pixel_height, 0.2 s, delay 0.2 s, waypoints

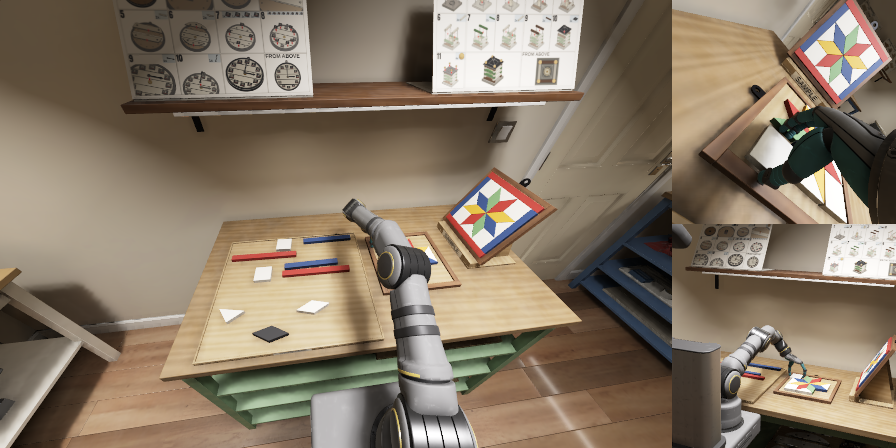R 176 616 619, 6 100 1, 99 -7 11, 60, tips 13 3 105, 20 76 106, 5 76 106. Base. Camera 646, 0 64 77, 100 0 0

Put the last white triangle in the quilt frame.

R384242032500500496499t500500500i500500500m500500500 B500499500
